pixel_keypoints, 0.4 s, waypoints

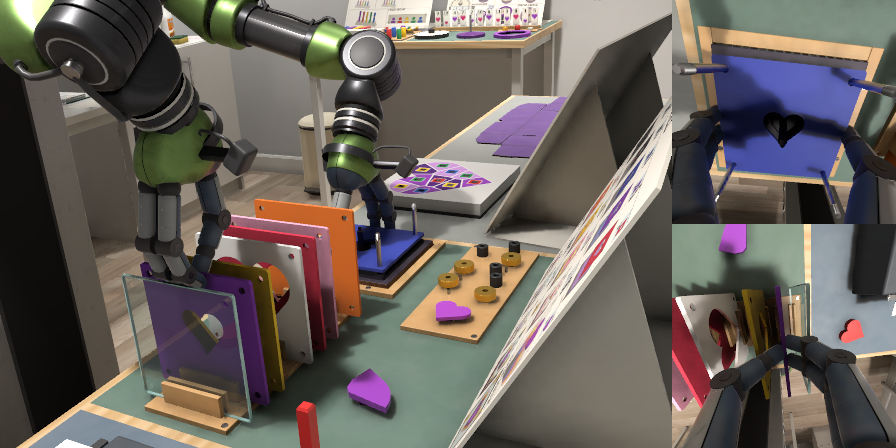R -132 43 692, 5 95 30, -50 28 -82, 0, tips 0 -7 144, 12 8 146, -12 8 146. L 32 27 1005, 9 93 37, -48 36 -80, 125, tips 0 71 145, 12 -71 146, -12 -71 146. Base. Camera 414, -8 -93 -36

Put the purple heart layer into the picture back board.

R341351492t500525483i500479489m500479489 L517402499500560506545502494t500492502i500507502m500508502 B500500500
